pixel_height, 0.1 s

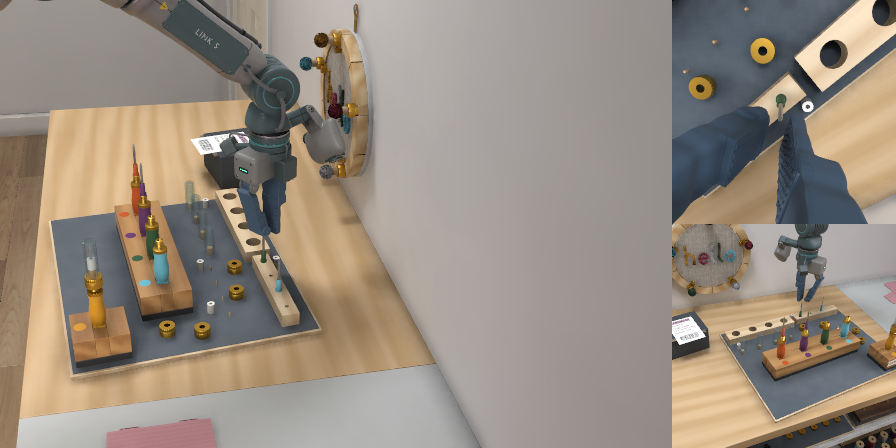R -81 720 1217, 0 100 0, 61 0 79, 13. Base. Camera 822, 2 51 86, 100 -4 0

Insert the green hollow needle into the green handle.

R268233086500500500500 B500500500
